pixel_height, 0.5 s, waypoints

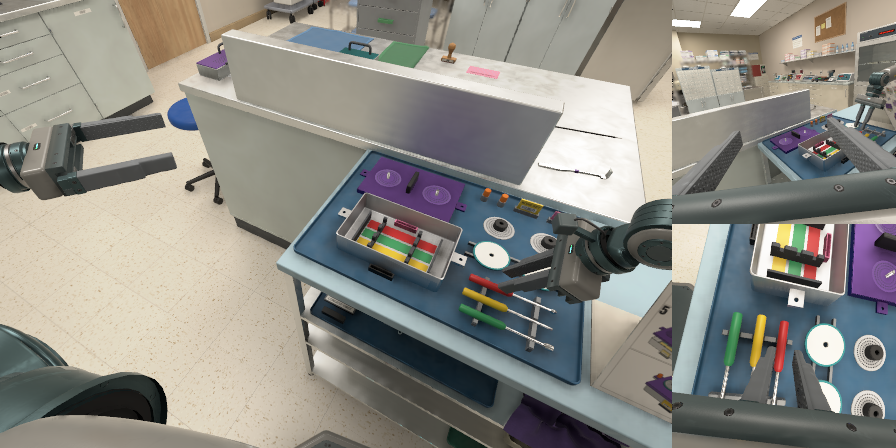R 345 543 325, -28 91 29, 49 -13 86, 27. L -284 295 436, 89 7 46, 46 -4 -89, 128. Base. Camera 601, 0 76 66, 100 0 0

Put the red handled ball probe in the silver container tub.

R502287025500500500500 L160139306500500500500 B500500500
